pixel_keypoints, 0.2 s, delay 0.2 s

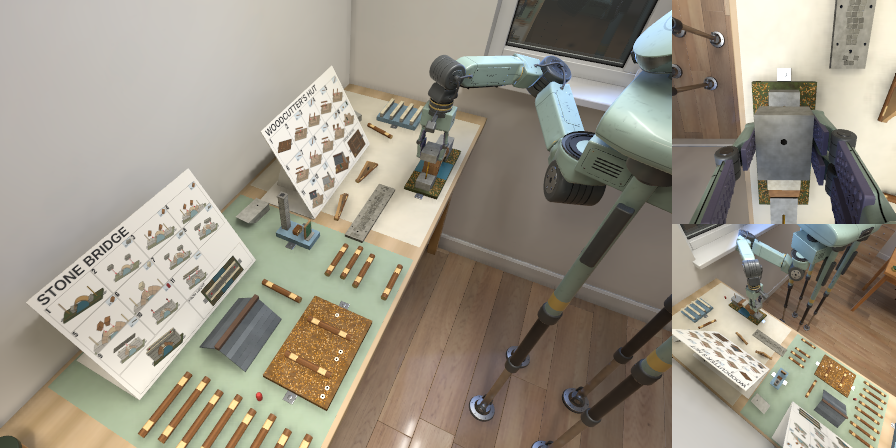R 283 -215 1239, 0 70 72, -89 -33 32, 47. Base. Camera 887, 0 -69 -72

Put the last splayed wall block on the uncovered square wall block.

R600347512601403512584394510 B500500500
